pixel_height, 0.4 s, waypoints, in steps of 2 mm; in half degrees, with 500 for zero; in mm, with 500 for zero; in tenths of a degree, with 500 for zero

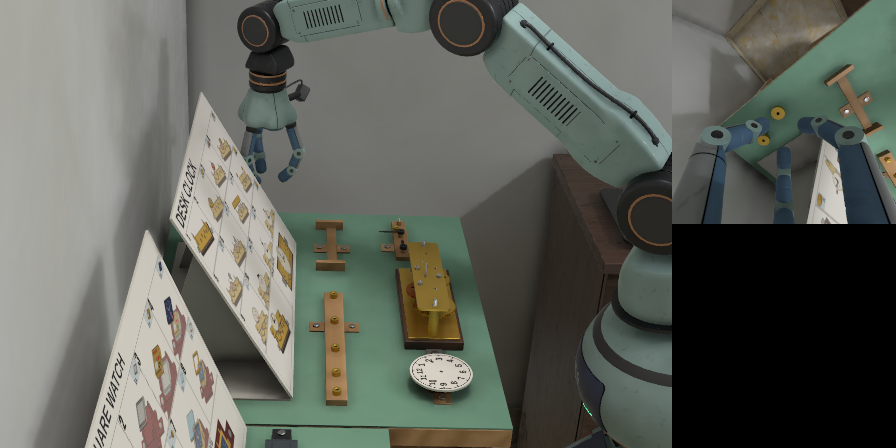R -84 787 1682, 0 100 0, 39 -1 -92, 37, tips 0 -26 147, 23 13 147, -23 13 147. Base. Camera 1687, 2 46 89, 100 -4 0

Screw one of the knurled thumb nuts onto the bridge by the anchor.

R256197426500500501500i500500500m500500500
